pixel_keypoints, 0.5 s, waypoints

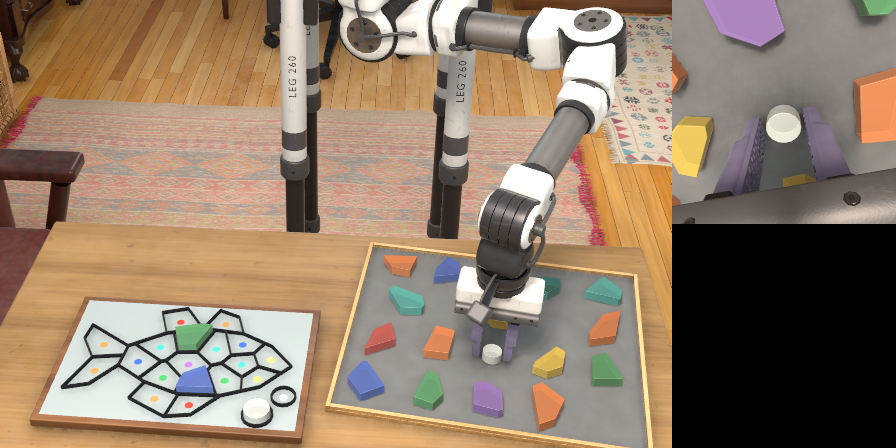R 218 172 1306, 0 80 60, -97 -15 21, 32. Base. Camera 946, 0 -80 -60

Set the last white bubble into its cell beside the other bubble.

R664575494669676495642669493
